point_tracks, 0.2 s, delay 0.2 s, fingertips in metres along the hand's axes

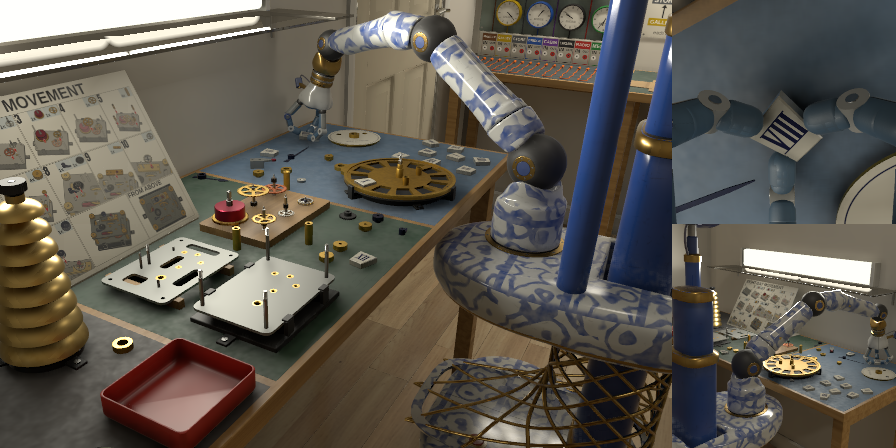R -82 -234 1662, -29 84 46, 95 20 23, 29, tips 0 -23 131, 21 10 132, -20 10 132. Base. Camera 1269, 2 -91 -41
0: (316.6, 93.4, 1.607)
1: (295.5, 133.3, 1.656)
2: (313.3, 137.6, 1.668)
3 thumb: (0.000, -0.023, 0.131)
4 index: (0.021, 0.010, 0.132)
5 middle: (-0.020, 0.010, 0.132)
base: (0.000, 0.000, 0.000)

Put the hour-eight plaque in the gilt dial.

0: (334.5, 91.4, 1.545)
1: (313.6, 134.1, 1.589)
2: (325.3, 135.9, 1.606)
3 thumb: (0.000, -0.018, 0.128)
4 index: (0.010, 0.007, 0.126)
5 middle: (-0.009, 0.006, 0.126)
